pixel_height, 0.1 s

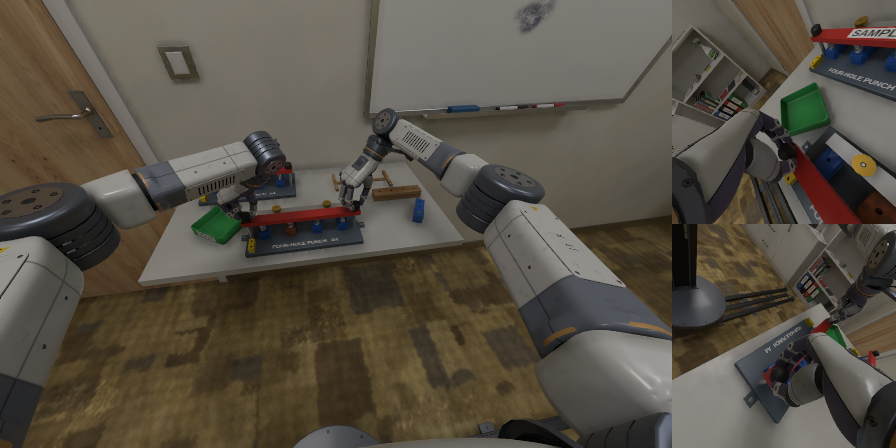R 58 424 533, -1 100 0, -84 0 -54, 20, tips 17 30 124, 24 65 125, 6 64 124, -10 43 56, -22 42 51. L -254 424 482, 0 100 1, 99 0 -12, 20, tips 16 -28 124, 23 -63 125, 6 -64 125, -10 -43 56, -22 -42 51. Base. Head -9 44. Camera 517, 0 69 72, 100 0 0

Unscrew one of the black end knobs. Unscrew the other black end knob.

R355202095500496499506t500496500i500503500m500504500r500499500l501500500 L243213095500497500505t500503500i500496500m500496500r500500500l500500500 B500500500
